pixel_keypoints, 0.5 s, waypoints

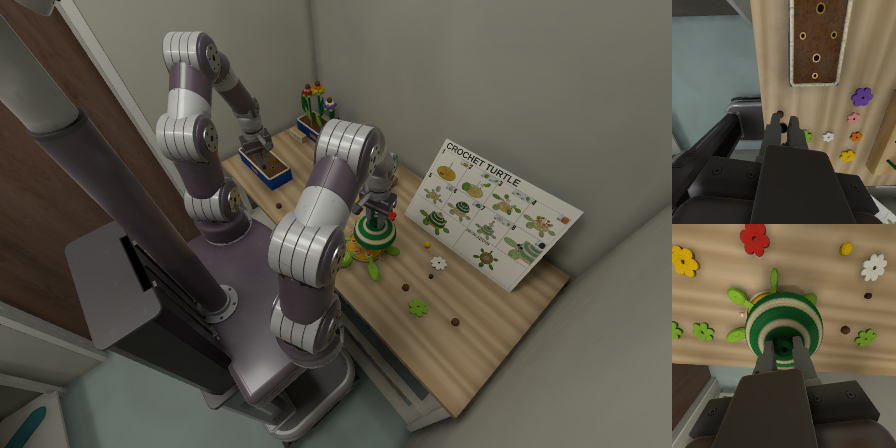R 120 -10 904, 5 60 79, 82 43 -38, 26. L -260 -216 1065, 2 57 82, 88 -40 25, 13. Base. Camera 876, -4 -61 -79

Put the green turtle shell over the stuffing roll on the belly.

R532459542527495532533499544 L418368500429407498424410501 B500500500
